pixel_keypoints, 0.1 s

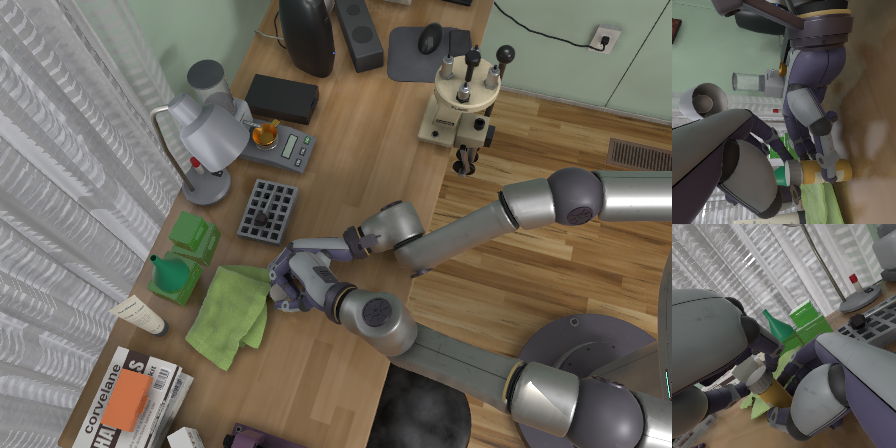R -94 132 1029, -49 87 -5, -85 -47 24, 23, tips 17 31 137, 24 71 138, 5 70 138, -11 28 71. L -101 119 984, -70 38 60, 27 92 -28, 6, tips 16 -29 137, 24 -71 138, 5 -32 79, -11 -28 71. Camera 1025, -7 -40 -91

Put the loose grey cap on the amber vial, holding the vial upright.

R480521500455611502442600499t499520494i499491497m500488495r500500500 L490572498444607501442591500t502493499i499508498m500500499r500500499
